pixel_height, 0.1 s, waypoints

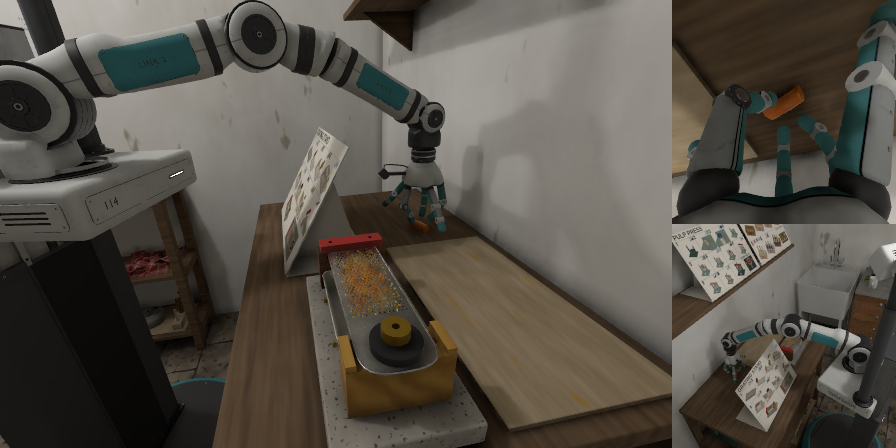R 210 319 762, 1 100 1, 88 -1 47, 38, tips 0 -27 147, 109 -35 133, 16 22 146, -16 22 146, -113 -36 129. Base. Camera 361, -2 40 92, 100 6 0

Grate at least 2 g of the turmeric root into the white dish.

R419218031501499500496t500504499i504499496m498498500r502498500l501500501 B500500500
